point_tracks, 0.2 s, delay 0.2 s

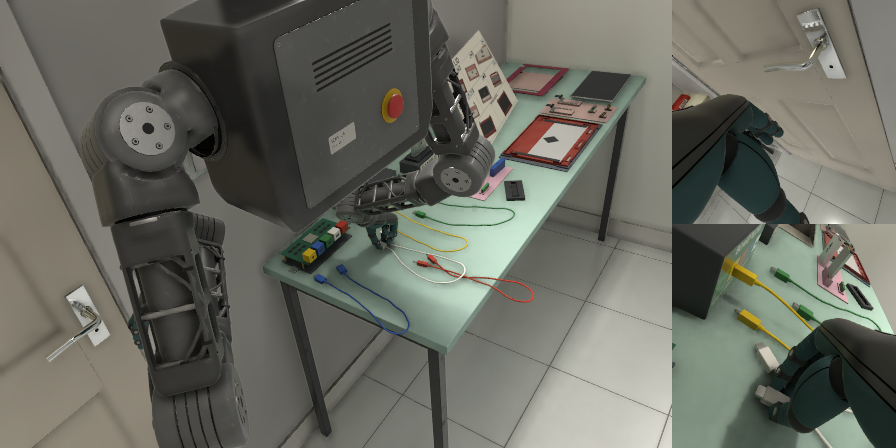R 127 50 1521, 12 79 60, 73 -48 49, 11, tips 15 34 125, 24 59 126, 6 60 126, -10 40 60. L -308 193 1043, 15 80 58, 96 -25 10, 96, tips 15 12 123, 21 -106 124, 4 -106 125, -13 -107 122. Base. Camera 949, -14 -81 -58
0: (377.6, 206.1, 1.449)
1: (376.9, 244.0, 1.513)
2: (384.6, 238.4, 1.528)
3: (0.015, 0.034, 0.125)
4: (0.024, 0.059, 0.126)
5: (0.006, 0.060, 0.126)
6: (-0.010, 0.040, 0.060)
10: (151.4, 277.6, 0.973)
11: (203.0, 316.5, 1.049)
12: (142.5, 333.0, 1.037)
13: (0.015, 0.012, 0.123)
14: (0.021, -0.106, 0.124)
15: (0.004, -0.106, 0.125)
16: (-0.013, -0.107, 0.122)
base: (0.000, 0.000, 0.000)

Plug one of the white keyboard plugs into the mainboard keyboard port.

0: (376.6, 203.9, 1.443)
1: (377.3, 241.1, 1.510)
2: (382.3, 237.5, 1.519)
3: (0.016, 0.048, 0.120)
4: (0.023, 0.051, 0.124)
5: (0.006, 0.053, 0.123)
6: (-0.010, 0.041, 0.057)
10: (151.2, 277.7, 0.973)
11: (202.8, 316.7, 1.048)
12: (142.3, 333.2, 1.036)
